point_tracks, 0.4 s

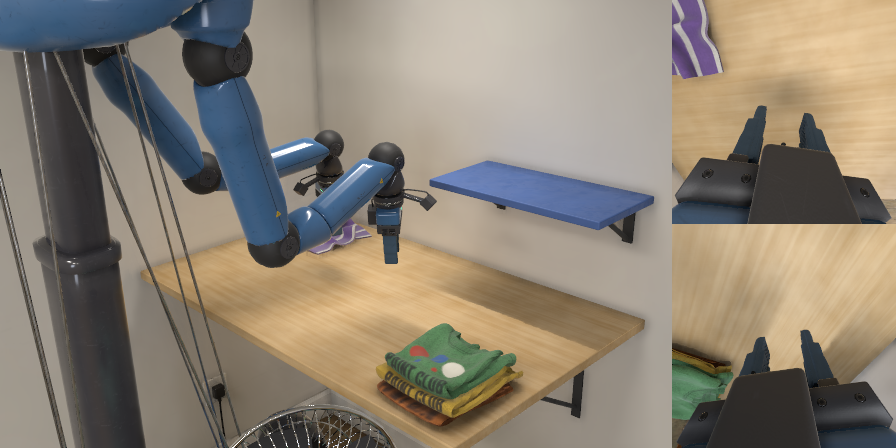R 124 63 1697, 9 87 48, 13 -48 87, 40. L -9 6 1966, 4 89 46, 39 41 -82, 43. Base. Camera 815, -4 -94 -34
0: (387.9, 203.2, 1.640)
1: (390.0, 258.5, 1.671)
2: (391.8, 244.4, 1.723)
10: (329.5, 182.8, 1.911)
11: (336.4, 230.5, 1.941)
12: (327.0, 220.4, 1.992)
base: (0.000, 0.000, 0.000)

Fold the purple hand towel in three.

0: (379.3, 197.3, 1.656)
1: (381.0, 252.3, 1.686)
2: (381.8, 238.7, 1.739)
10: (321.2, 173.8, 1.990)
11: (328.5, 219.4, 2.021)
12: (316.5, 211.7, 2.065)
base: (0.000, 0.000, 0.001)
